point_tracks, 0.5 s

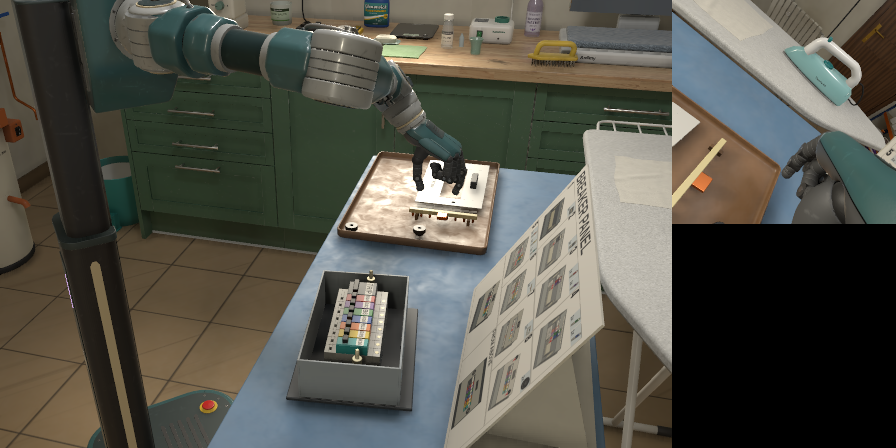R 197 -72 1309, 0 88 48, 97 12 -22, 34, tips 15 13 124, 15 80 125, 6 43 74, -10 40 66, -21 39 60. Base. Camera 695, -1 -88 -48
0: (441.9, 126.3, 1.251)
1: (423.4, 184.0, 1.315)
2: (451.6, 186.9, 1.303)
3: (0.015, 0.013, 0.124)
4: (0.015, 0.080, 0.125)
5: (0.006, 0.043, 0.074)
6: (-0.010, 0.040, 0.066)
7: (-0.021, 0.039, 0.060)
base: (0.000, 0.000, 0.000)

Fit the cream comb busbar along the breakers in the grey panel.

0: (449.2, 132.0, 1.326)
1: (431.5, 186.1, 1.390)
2: (458.0, 189.1, 1.378)
3: (0.014, 0.013, 0.124)
5: (0.006, 0.044, 0.074)
base: (0.000, 0.000, 0.001)
